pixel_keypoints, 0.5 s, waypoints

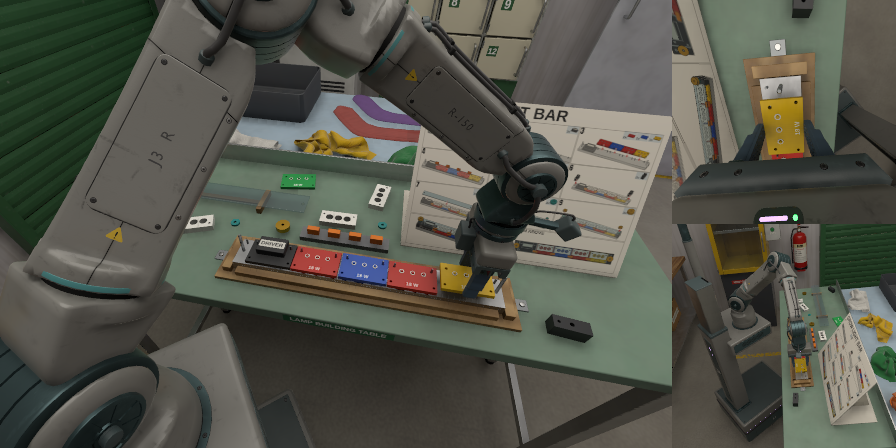R 230 90 548, -1 70 71, -19 70 -69, 55. Base. Camera 509, 1 -71 -71

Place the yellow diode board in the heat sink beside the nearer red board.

R654510513628559505631603518 B500500500
